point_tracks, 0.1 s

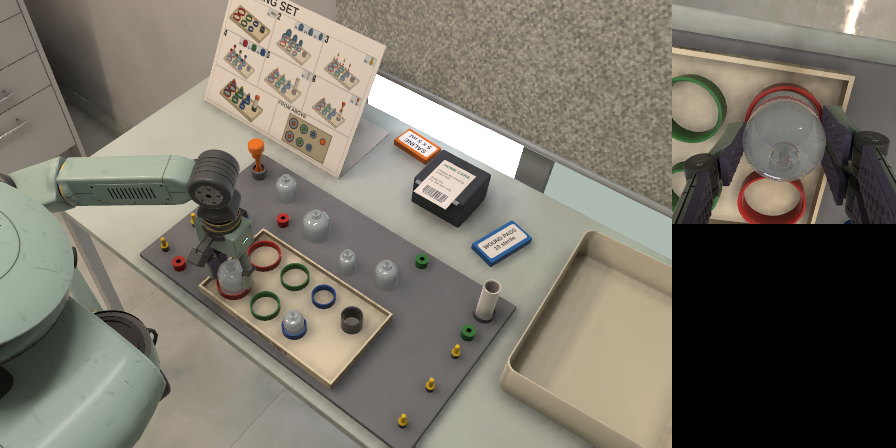R -188 88 1192, 0 64 77, -86 -39 32, 54. Base. Camera 1044, 0 -64 -77
0: (223.5, 229.8, 1.099)
1: (248.6, 279.8, 1.180)
2: (215.4, 262.8, 1.204)
base: (0.000, 0.000, 0.000)

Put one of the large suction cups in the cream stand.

0: (223.6, 232.6, 1.104)
1: (247.6, 281.6, 1.186)
2: (216.6, 265.8, 1.208)
